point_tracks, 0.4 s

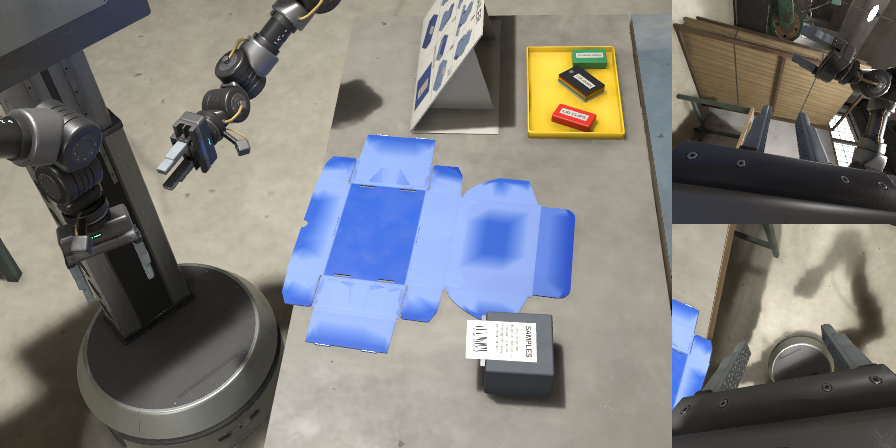R -353 93 1345, 21 81 55, -91 36 -19, 90. L -311 -89 1535, -45 70 -55, -11 -66 -75, 32. Base. Camera 1259, -11 -66 -75
0: (90.3, 220.6, 1.279)
1: (150.1, 267.8, 1.356)
2: (84.8, 293.3, 1.335)
10: (201.5, 133.4, 1.602)
11: (163.1, 165.1, 1.516)
12: (170.3, 184.6, 1.555)
base: (0.000, 0.000, 0.000)

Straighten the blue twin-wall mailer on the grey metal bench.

0: (91.4, 220.4, 1.280)
1: (151.0, 267.6, 1.356)
2: (85.8, 293.0, 1.336)
10: (201.9, 133.3, 1.602)
11: (163.5, 165.0, 1.516)
12: (170.7, 184.5, 1.555)
base: (0.037, 0.004, 0.218)
